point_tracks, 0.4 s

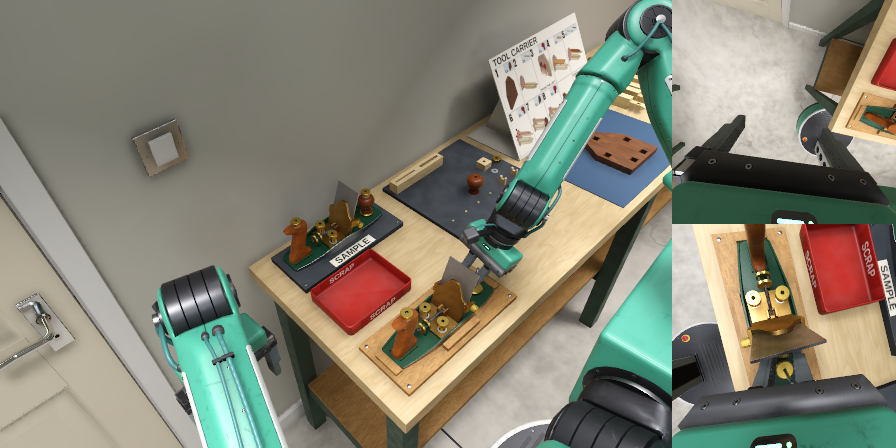R 272 115 1024, -32 72 61, -59 -66 47, 23. L -134 239 690, 9 72 69, 71 -53 46, 110. Base. Camera 894, -9 -72 -69
0: (495.9, 237.9, 0.951)
1: (473.2, 285.8, 1.014)
2: (458.4, 271.0, 1.034)
10: (218.0, 346.5, 0.608)
11: (275.2, 363.0, 0.720)
12: (200.6, 426.7, 0.660)
base: (0.000, 0.000, 0.000)

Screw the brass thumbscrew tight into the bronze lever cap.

0: (470.1, 223.6, 0.991)
1: (469.1, 279.8, 1.020)
2: (460.8, 276.9, 1.034)
10: (218.4, 345.0, 0.608)
11: (275.3, 362.0, 0.721)
12: (200.7, 425.3, 0.660)
